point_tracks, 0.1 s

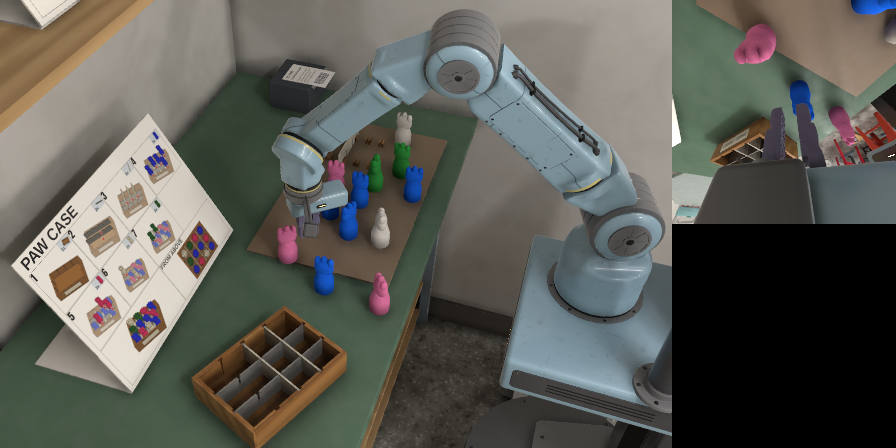R -58 11 1364, -1 73 68, 93 -24 27, 13. Base. Camera 1866, 1 -73 -68
0: (302.3, 178.7, 1.282)
1: (295.4, 231.2, 1.359)
2: (312.3, 226.8, 1.368)
base: (0.000, 0.000, 0.000)

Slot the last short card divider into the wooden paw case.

0: (309.0, 160.2, 1.320)
1: (301.7, 211.7, 1.398)
2: (318.6, 208.6, 1.405)
